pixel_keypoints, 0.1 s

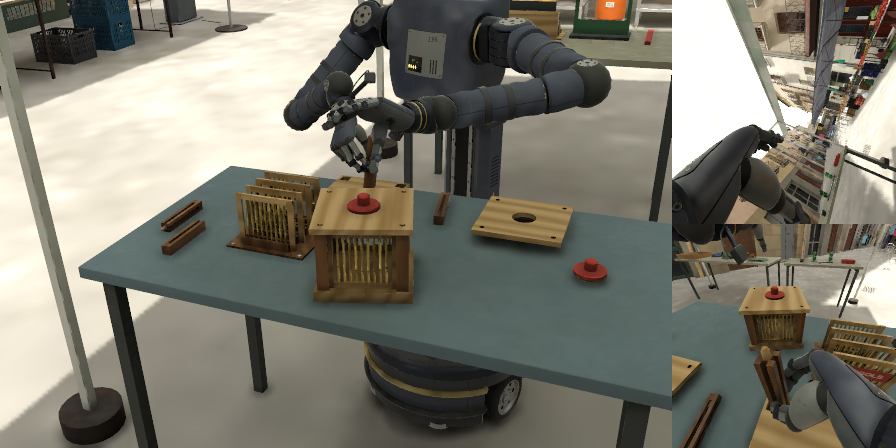R 81 -147 1754, 57 81 17, -45 47 -76, 20, tips 15 28 124, 24 63 125, 6 63 125, -10 43 58, -22 42 52. L 29 -142 1309, -47 72 -51, 71 65 26, 96, tips 15 12 123, 21 -106 124, 4 -106 125, -13 -107 122, -28 -104 102. Base. Camera 783, -5 -90 -44

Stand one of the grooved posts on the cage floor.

R505363502538418493533424499t500508498i500496499m500496499r500501500l501500500 L544320500
